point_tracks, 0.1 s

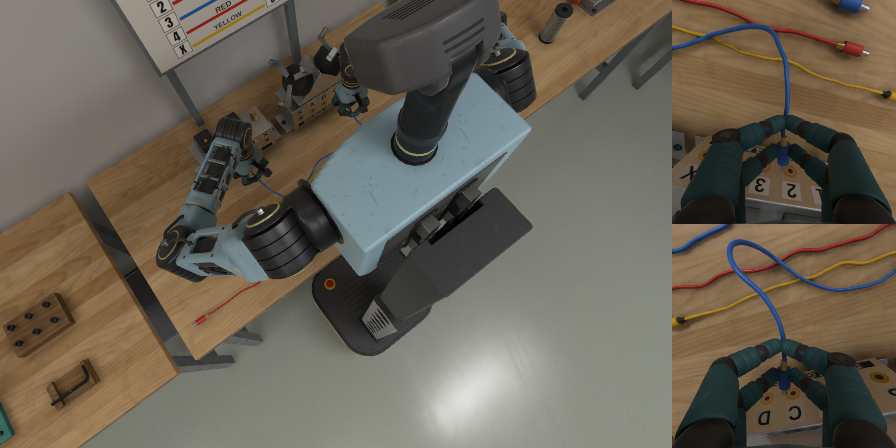R 44 -341 1217, 1 29 96, -92 37 -11, 0, tips 19 -9 127, 19 4 126, -19 12 129, -19 -11 129. L -236 -143 1155, 0 30 96, -63 74 -23, 0, tips 19 6 126, 19 -5 126, -19 -12 129, -19 11 129. Base. Camera 1147, -1 -30 -95
0: (350.9, 83.0, 1.103)
1: (352.8, 106.9, 1.219)
2: (346.6, 109.2, 1.216)
3: (0.019, -0.009, 0.127)
4: (0.019, 0.004, 0.126)
5: (-0.019, 0.012, 0.129)
6: (-0.019, -0.011, 0.129)
10: (242.4, 152.9, 1.041)
11: (249.0, 175.0, 1.153)
12: (253.8, 169.9, 1.158)
13: (0.019, 0.006, 0.126)
14: (0.019, -0.005, 0.126)
15: (-0.019, -0.012, 0.129)
16: (-0.019, 0.011, 0.129)
base: (0.000, 0.000, 0.000)

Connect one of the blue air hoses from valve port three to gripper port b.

0: (340.8, 89.5, 1.114)
1: (343.0, 112.1, 1.231)
2: (337.4, 115.2, 1.228)
3: (0.019, 0.020, 0.107)
4: (0.019, -0.032, 0.092)
5: (-0.019, -0.033, 0.088)
6: (-0.019, 0.033, 0.088)
10: (244.4, 151.7, 1.059)
11: (250.4, 173.2, 1.172)
12: (255.9, 168.9, 1.175)
13: (0.019, -0.020, 0.108)
14: (0.019, 0.032, 0.092)
15: (-0.019, 0.032, 0.089)
16: (-0.019, -0.033, 0.089)
